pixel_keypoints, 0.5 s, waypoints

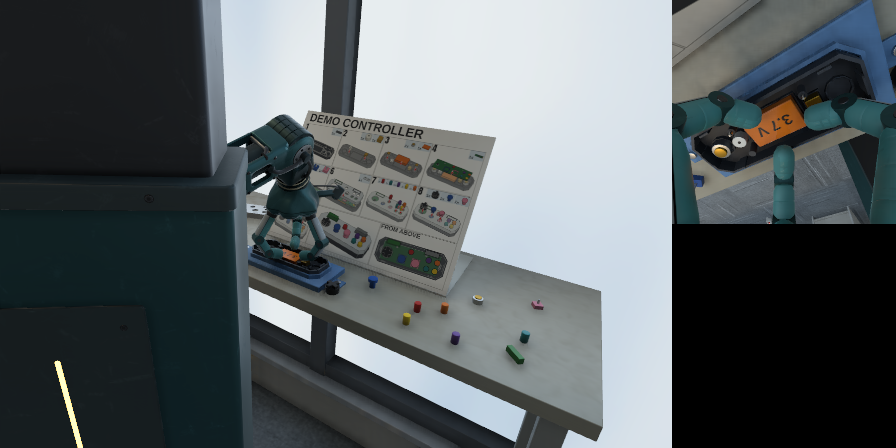R -84 62 749, -6 92 38, -5 38 -92, 38, tips 0 -28 136, 23 13 135, -23 13 135. Base. Camera 376, 6 -92 -38

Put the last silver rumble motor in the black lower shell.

R457446492458525496453547488t500500500i502501501m498501501
